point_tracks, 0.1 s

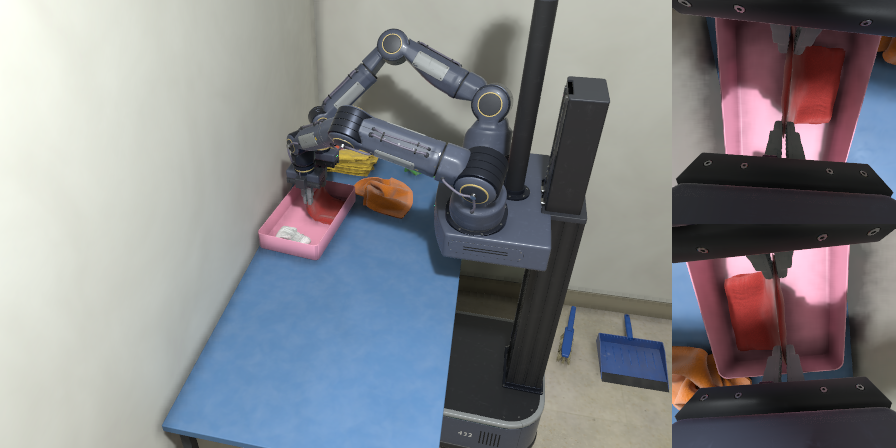R -49 -139 1981, 0 84 54, -93 -20 31, 6. L -88 -77 1902, 6 75 66, 93 20 -31, 5. Base. Camera 1159, -3 -80 -60
0: (319.7, 148.4, 1.916)
1: (323.8, 181.9, 1.976)
2: (316.5, 180.4, 1.985)
10: (303.8, 168.4, 1.823)
11: (311.0, 199.6, 1.898)
12: (303.9, 198.2, 1.906)
base: (0.000, 0.000, 0.000)

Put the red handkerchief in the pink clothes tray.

0: (318.1, 150.8, 1.924)
1: (322.1, 184.0, 1.985)
2: (314.5, 182.5, 1.993)
10: (302.2, 170.9, 1.831)
11: (309.3, 201.8, 1.906)
12: (301.7, 200.2, 1.914)
